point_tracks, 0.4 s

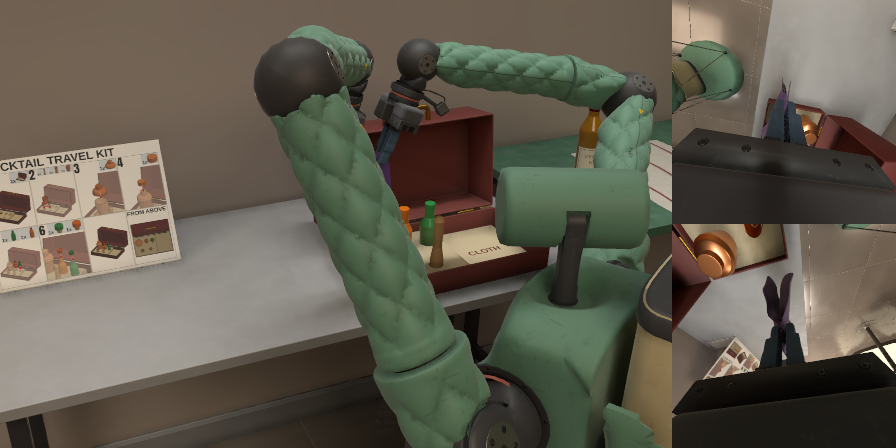R 94 -138 1629, -34 90 28, 39 41 -82, 7. L -4 -118 1593, -16 91 38, -39 -41 82, 3. Base. Camera 956, 0 -89 -45
0: (401.8, 101.1, 1.595)
1: (377.6, 153.6, 1.641)
2: (383.4, 158.2, 1.618)
10: (342.3, 106.6, 1.546)
11: (330.6, 162.2, 1.602)
12: (335.1, 166.4, 1.583)
base: (0.000, 0.000, 0.000)

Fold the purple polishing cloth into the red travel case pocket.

0: (401.2, 101.1, 1.594)
1: (377.1, 153.7, 1.639)
2: (382.6, 158.1, 1.618)
10: (341.5, 106.8, 1.546)
11: (329.7, 162.4, 1.602)
12: (334.3, 166.6, 1.582)
base: (-0.074, -0.093, -0.001)
